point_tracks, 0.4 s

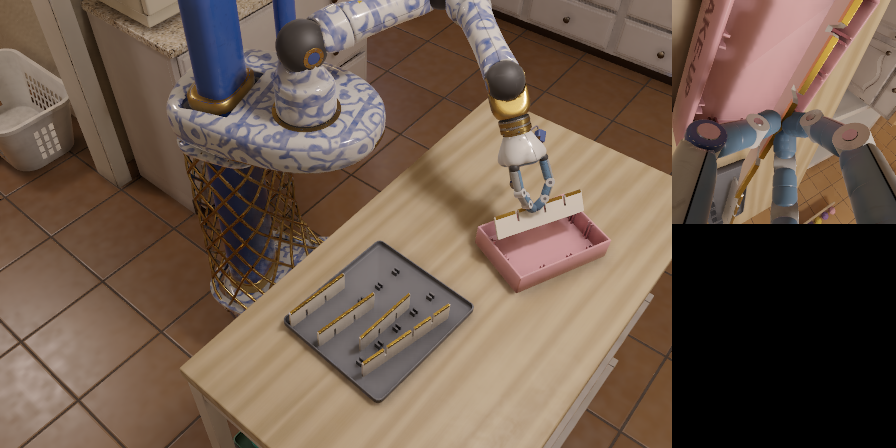R 390 -38 1333, 28 93 25, 31 16 -94, 0, tips 0 -11 146, 6 4 145, -5 4 146. Base. Camera 1085, -2 -67 -74
0: (518.8, 145.9, 1.303)
1: (528.8, 203.2, 1.342)
2: (534.8, 204.5, 1.323)
3: (0.000, -0.011, 0.146)
4: (0.006, 0.004, 0.145)
5: (-0.005, 0.004, 0.146)
base: (0.000, 0.000, 0.000)

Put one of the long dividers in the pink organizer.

0: (538.9, 155.4, 1.251)
1: (537.2, 207.5, 1.323)
2: (545.3, 212.8, 1.302)
3: (0.000, 0.004, 0.137)
4: (-0.012, -0.006, 0.132)
5: (0.013, -0.007, 0.132)
